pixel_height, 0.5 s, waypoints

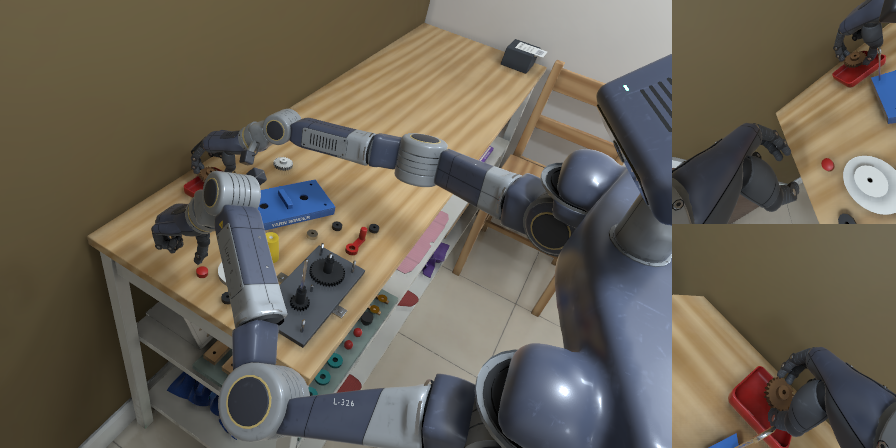R -184 770 991, -24 97 8, -93 -26 27, 43, tips 14 17 124, 25 76 125, 6 73 125, -10 43 56, -22 42 51. L -171 714 678, 0 100 0, 86 0 -52, 39, tips 15 -20 124, 24 -73 125, 6 -74 125, -10 -40 66, -22 -39 59. Base. Camera 820, 10 66 74, 99 -15 0

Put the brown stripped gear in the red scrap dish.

R209175041500500500485t503515498i498492499m500494499r500500500l501499501 L186250106500500500499t500500500i500500500m500500500r500500499l501500499 B500500500
